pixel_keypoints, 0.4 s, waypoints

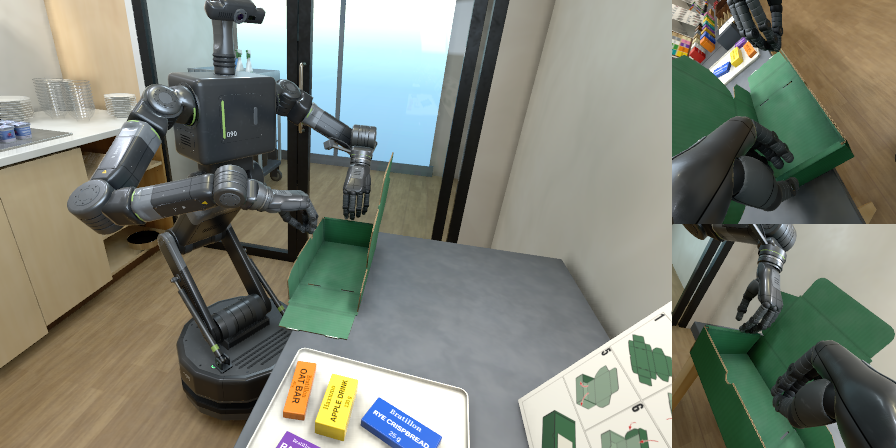R -79 7 939, 33 75 57, 83 -52 21, 0, tips 15 42 123, 22 52 126, 4 50 125, -13 51 122, -28 53 109. L 42 -38 1120, -3 86 52, 18 -50 84, 19, tips 15 -33 125, 22 -67 127, 3 -68 129, -12 -61 122, -27 -63 109. Base. Camera 557, 5 -90 -43

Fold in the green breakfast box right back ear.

R448445500462507499472498501t500503499i500497499m500499500r500501500l500501500 L510429438508483448508499412t500523500i499484498m500484497r500480500l500478500 B500500500
